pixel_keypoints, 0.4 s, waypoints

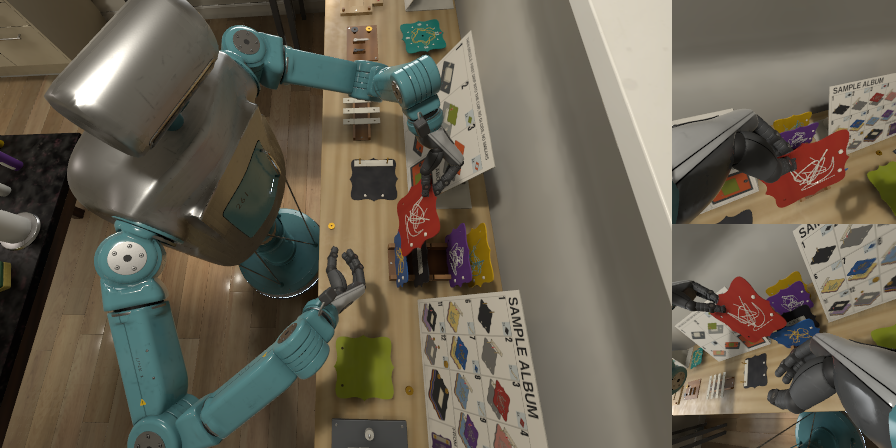R 13 65 640, -13 -78 61, 80 28 53, 20, tips 15 29 124, 21 65 126, 4 64 125. L 199 -68 637, -21 81 55, -97 -9 -24, 0, tips 14 -40 123, 21 -50 125, 2 -51 124. Base. Camera 1718, -6 -32 -95

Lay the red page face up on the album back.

R533605531516526531527533525t500501500i500501500m500500499 L577339636549413574555417581t506466482i497524487m503510494 B500500500
